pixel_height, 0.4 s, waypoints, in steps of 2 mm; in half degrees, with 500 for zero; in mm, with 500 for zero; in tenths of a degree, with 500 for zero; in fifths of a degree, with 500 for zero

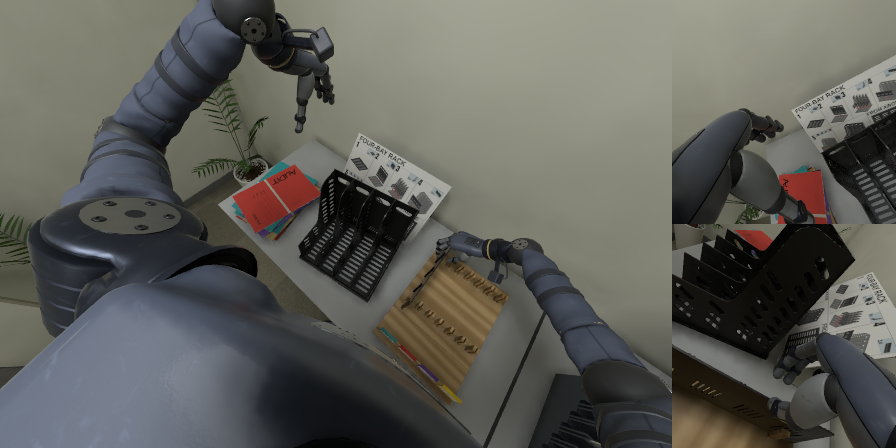R 371 716 282, -12 99 0, -73 -9 68, 22, tips 15 29 124, 24 65 125, 7 66 125, -10 40 66, -22 40 59. L -46 302 452, 0 100 0, -52 0 -85, 96, tips 15 12 123, 21 -106 124, 4 -106 125, -12 -107 122, -28 -104 102. Base. Head 31 60. Camera 1630, 0 87 50, 100 0 0

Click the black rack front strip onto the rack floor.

R439260433500500500500t500500500i500500500m500500500l501500500 L314111664 B500500500
